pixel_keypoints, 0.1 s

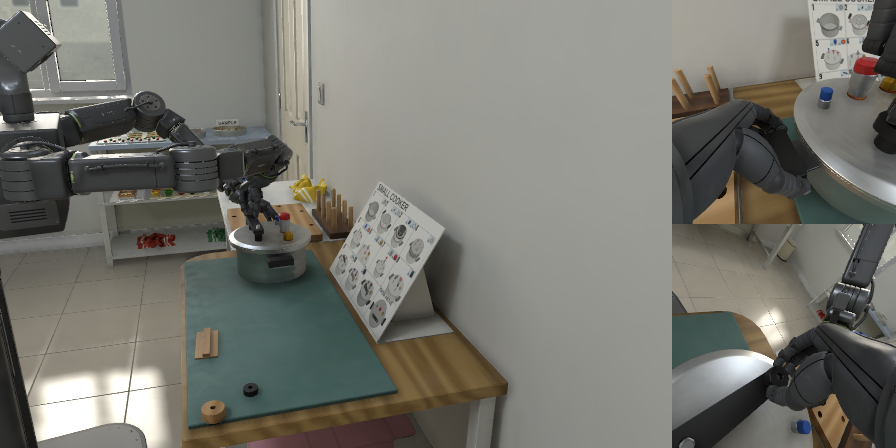R -229 -31 1475, 1 95 32, -70 -22 67, 20, tips 12 22 104, 20 54 105, 5 54 105, -8 33 54, -18 33 48. L -213 10 1585, 18 93 -33, -96 9 -26, 60, tips 13 -3 104, 18 -75 105, 3 -76 105, -11 -76 102, -23 -77 91. Base. Camera 624, 0 -94 -33

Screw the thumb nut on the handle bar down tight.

R412416499415483501414478498t503520494i498489497m499491497r500500499l501500498 L421448499415505501437502498t500496500i500504500m500503500r501500500l500500500 B500500500
